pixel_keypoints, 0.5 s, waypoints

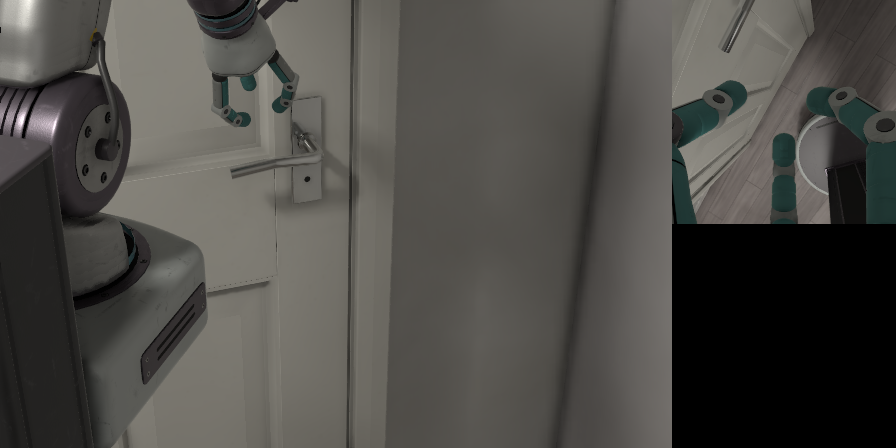R -85 -131 1163, 16 55 82, 33 75 -57, 37, tips 0 -31 123, 19 11 123, -19 11 123. Camera 1619, 0 -87 -49

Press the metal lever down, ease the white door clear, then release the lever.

R384219565404310555414343566t500517498i490494497m510494497
